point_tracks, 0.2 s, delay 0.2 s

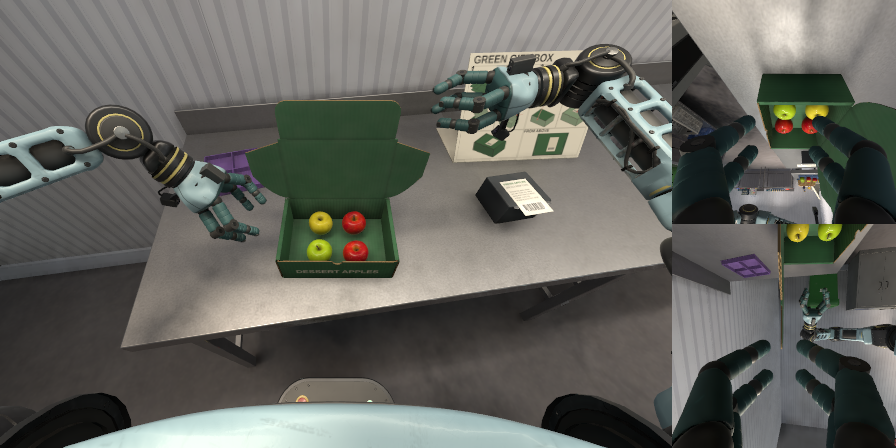R 186 -205 438, -98 12 17, 0 81 -59, 26, tips 19 -21 131, 19 21 131, -19 21 131, -19 -20 131. L -165 -13 487, 56 49 67, 1 -81 59, 58, tips 19 37 131, 19 -37 131, -19 -37 131, -19 37 131. Base. Head 0 54. Camera 561, 0 -58 -81
0: (519.0, 90.1, 0.418)
1: (439.3, 97.7, 0.452)
2: (445.9, 111.8, 0.425)
3: (0.019, -0.021, 0.131)
4: (0.019, 0.021, 0.131)
5: (-0.019, 0.021, 0.131)
6: (-0.019, -0.020, 0.131)
10: (190.1, 178.0, 0.407)
11: (252.9, 200.6, 0.510)
12: (244.6, 233.0, 0.464)
13: (0.019, 0.037, 0.131)
14: (0.019, -0.037, 0.131)
15: (-0.019, -0.037, 0.131)
16: (-0.019, 0.037, 0.131)
base: (0.000, 0.000, 0.000)
head: (0.002, 0.943)

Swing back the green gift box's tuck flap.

0: (510.9, 94.8, 0.425)
1: (433.0, 102.0, 0.458)
2: (439.2, 116.5, 0.431)
6: (-0.019, -0.021, 0.131)
10: (153.1, 112.4, 0.414)
11: (220.9, 151.1, 0.511)
12: (213.3, 169.7, 0.479)
13: (0.019, 0.026, 0.130)
14: (0.019, -0.024, 0.130)
15: (-0.019, -0.024, 0.130)
16: (-0.019, 0.023, 0.130)
